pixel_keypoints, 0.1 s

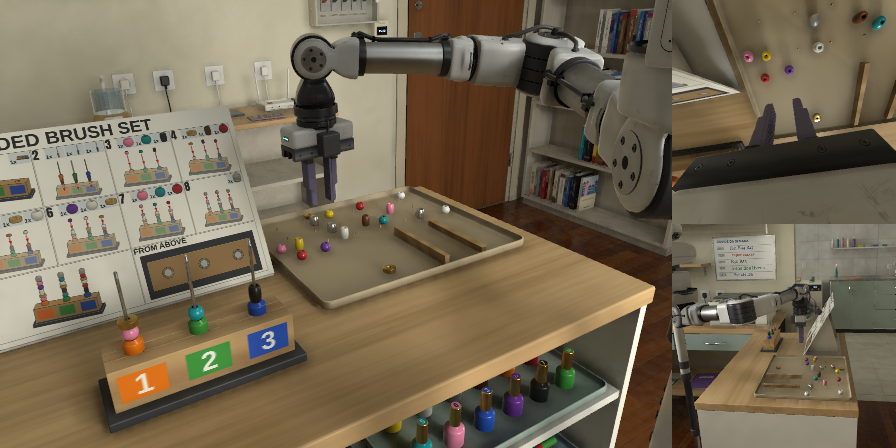R -25 -49 888, 5 91 40, 84 -25 47, 25. Base. Camera 426, -3 -92 -39

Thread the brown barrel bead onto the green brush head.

R496359556488463555511455550 B500500500
